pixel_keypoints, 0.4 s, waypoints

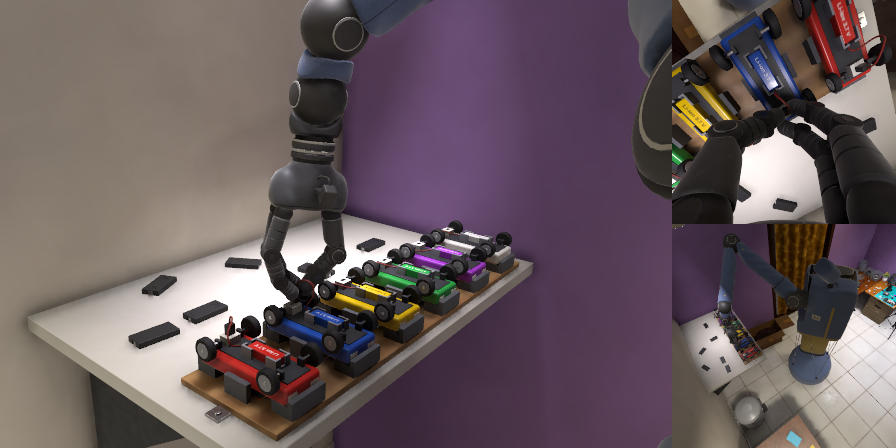R -53 85 831, -11 97 20, -94 -4 -33, 0, tips 0 -10 176, 15 14 178, -15 2 175. Base. Camera 1231, 3 -95 -31

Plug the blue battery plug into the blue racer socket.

R469471502467593502454593502t500527485i500467481m500483491
